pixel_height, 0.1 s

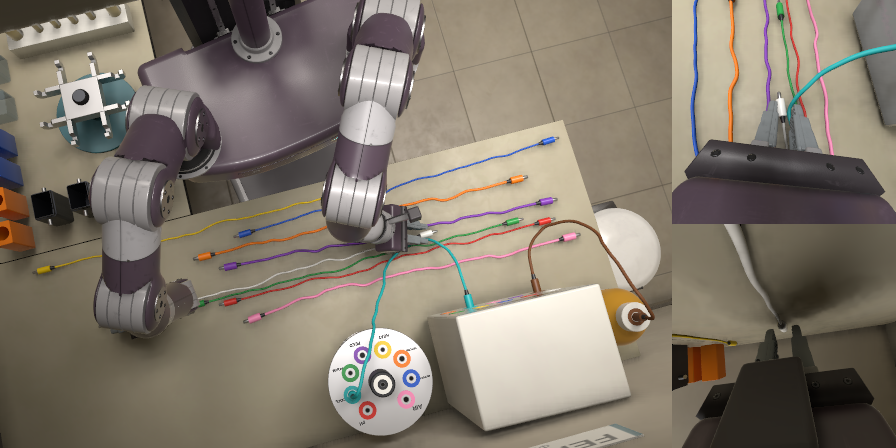R -461 1313 -13, -74 64 -20, 27 1 -96, 23. L 186 1310 176, 70 71 -1, 0 -1 -100, 20. Base. Camera 1343, 0 99 15, 100 0 0

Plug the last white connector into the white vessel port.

R114322023500500500500 L422233026500500500500 B500500500
